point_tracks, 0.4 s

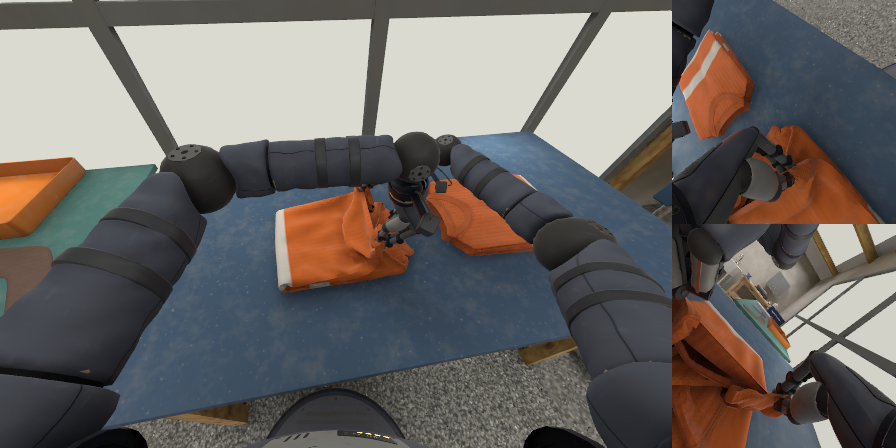R 73 -105 658, -53 43 73, -85 -24 -48, 0, tips 13 37 125, 23 47 125, 6 49 125, -10 43 56, -22 41 51. L 105 36 531, -52 51 69, -85 -23 -47, 0, tips 15 -39 124, 25 -51 126, 6 -54 126, -11 -43 56, -22 -42 51. Base. Head 0 48. Camera 1323, 0 -67 -74
0: (391.8, 157.8, 0.570)
1: (364.1, 186.1, 0.663)
2: (358.4, 183.8, 0.653)
3: (0.013, 0.037, 0.125)
4: (0.023, 0.047, 0.125)
5: (0.006, 0.049, 0.125)
6: (-0.010, 0.043, 0.056)
7: (-0.022, 0.041, 0.051)
10: (423.6, 209.8, 0.449)
11: (378.4, 238.0, 0.526)
12: (385.2, 239.8, 0.536)
13: (0.015, -0.039, 0.124)
14: (0.025, -0.051, 0.126)
15: (0.006, -0.054, 0.126)
16: (-0.011, -0.043, 0.056)
17: (-0.022, -0.042, 0.051)
base: (0.000, 0.000, 0.000)
head: (-0.002, 0.839)

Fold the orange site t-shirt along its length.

0: (395.6, 174.3, 0.610)
1: (366.8, 198.0, 0.699)
2: (361.7, 195.7, 0.689)
3: (0.020, 0.075, 0.107)
4: (0.018, 0.032, 0.117)
5: (0.004, 0.034, 0.115)
7: (-0.021, 0.041, 0.052)
10: (426.3, 226.5, 0.488)
11: (381.6, 249.2, 0.562)
12: (387.5, 251.0, 0.572)
13: (0.020, -0.072, 0.108)
14: (0.019, -0.033, 0.118)
15: (0.005, -0.035, 0.115)
17: (-0.022, -0.041, 0.051)
